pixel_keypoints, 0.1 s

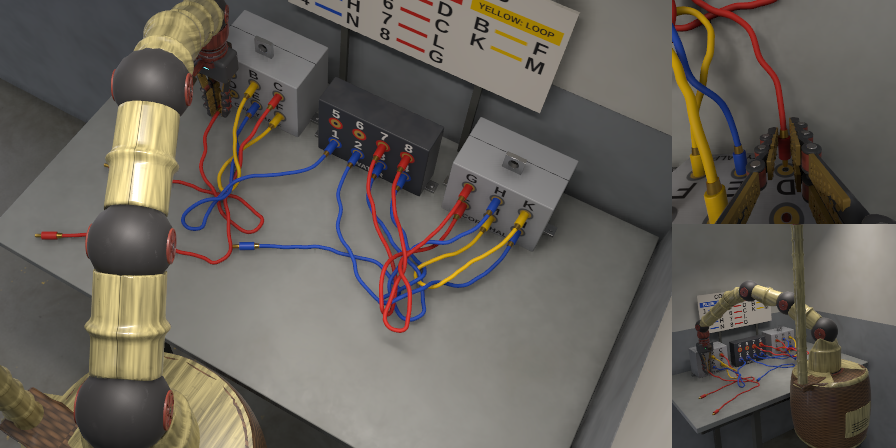R -250 -254 1737, -3 50 86, -87 -44 23, 15. Base. Camera 1450, 2 -50 -87

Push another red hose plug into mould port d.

R380265502390323503382318501 B500500500
